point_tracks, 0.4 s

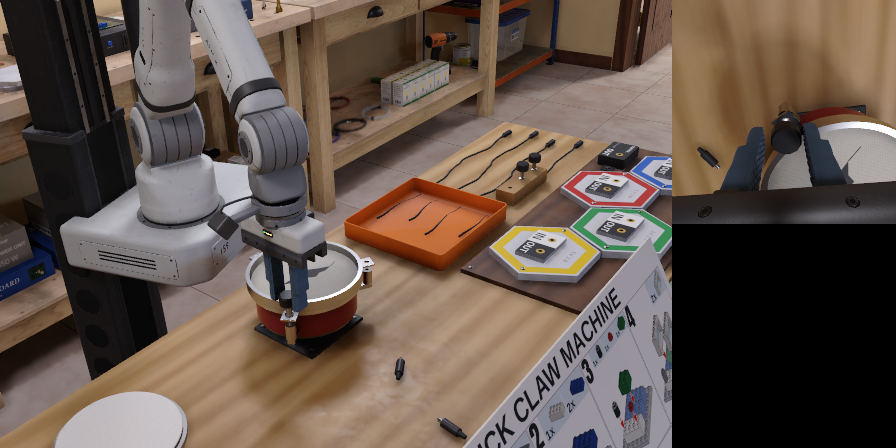R -64 95 977, 5 87 48, -74 -29 60, 32. Base. Camera 673, -5 -88 -48
0: (279.9, 215.6, 0.918)
1: (301.2, 301.2, 0.961)
2: (274.2, 287.6, 0.992)
base: (0.000, 0.000, 0.000)

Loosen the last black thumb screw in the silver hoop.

0: (279.4, 215.3, 0.918)
1: (284.0, 305.3, 0.954)
2: (289.9, 283.3, 0.999)
